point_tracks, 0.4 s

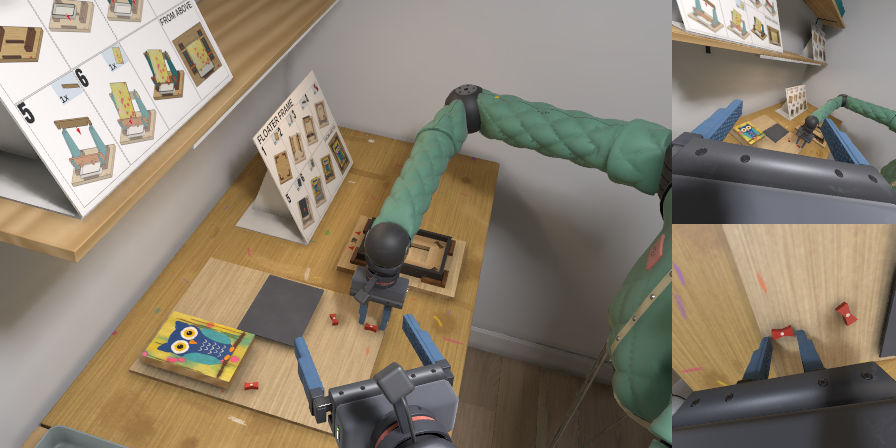R 79 205 1382, -10 79 60, -95 -24 17, 35. L 23 121 680, -31 -54 78, 95 -16 26, 110. Base. Camera 1008, 10 -80 -60
0: (380.1, 277.5, 1.310)
1: (384.8, 322.9, 1.377)
2: (359.9, 316.0, 1.386)
10: (401.1, 429.1, 0.586)
11: (413.8, 326.2, 0.697)
12: (296.6, 351.8, 0.663)
base: (0.000, 0.000, 0.000)

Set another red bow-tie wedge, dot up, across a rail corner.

0: (379.7, 277.1, 1.309)
1: (376.6, 320.3, 1.380)
2: (367.5, 317.8, 1.383)
10: (401.1, 429.1, 0.586)
11: (413.8, 326.2, 0.697)
12: (296.6, 351.9, 0.663)
